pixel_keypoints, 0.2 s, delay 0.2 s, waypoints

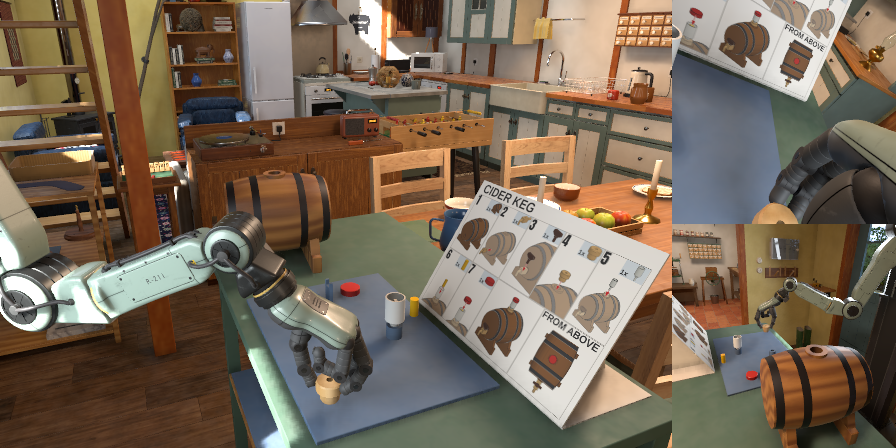R -11 237 779, 1 93 36, 99 4 -13, 35, tips 20 29 148, 31 83 150, 8 83 149, -14 49 73. Camera 569, -1 -93 -36

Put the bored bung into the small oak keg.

R491619496479719495506723497t501517496i499492498m500491497r500501496
